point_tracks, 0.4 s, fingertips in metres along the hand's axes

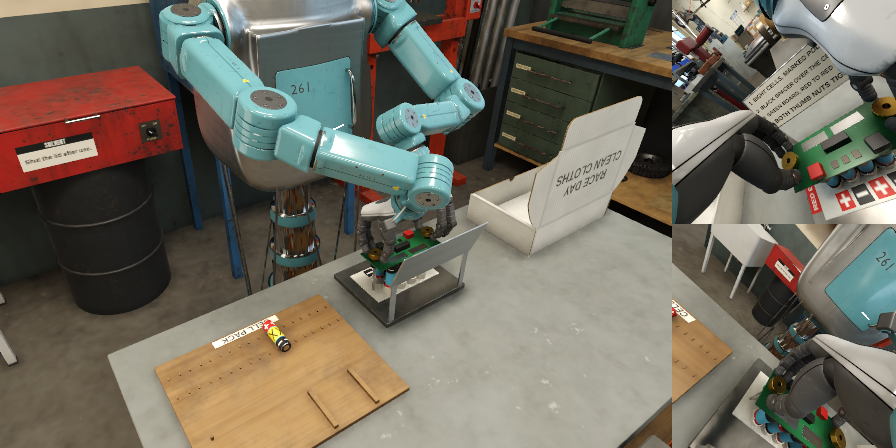R 78 52 967, 0 83 55, -57 -46 68, 28, tips 14 25 124, 24 68 125, 7 68 125. L 189 10 1034, 0 83 56, -73 -38 57, 27, tips 15 -26 124, 24 -68 125, 7 -69 126. Base. Camera 1557, 0 -83 -55
0: (378.6, 196.6, 0.900)
1: (383.2, 256.4, 0.950)
2: (367.8, 244.1, 0.983)
3 thumb: (0.014, 0.025, 0.124)
4 index: (0.024, 0.068, 0.125)
5 middle: (0.007, 0.068, 0.125)
10: (433.2, 176.6, 0.967)
11: (417.2, 223.5, 1.047)
12: (436.3, 232.4, 1.020)
13 thumb: (0.015, -0.026, 0.124)
14 index: (0.024, -0.068, 0.125)
15 middle: (0.007, -0.069, 0.126)
base: (0.000, 0.000, 0.000)

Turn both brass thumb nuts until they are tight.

0: (378.4, 196.9, 0.900)
1: (381.4, 255.7, 0.953)
2: (369.0, 245.4, 0.980)
3 thumb: (0.015, 0.029, 0.124)
4 index: (0.024, 0.063, 0.125)
5 middle: (0.006, 0.067, 0.125)
10: (433.1, 176.6, 0.967)
11: (419.4, 224.5, 1.044)
12: (433.9, 231.5, 1.023)
13 thumb: (0.015, -0.030, 0.124)
14 index: (0.024, -0.062, 0.126)
15 middle: (0.007, -0.061, 0.126)
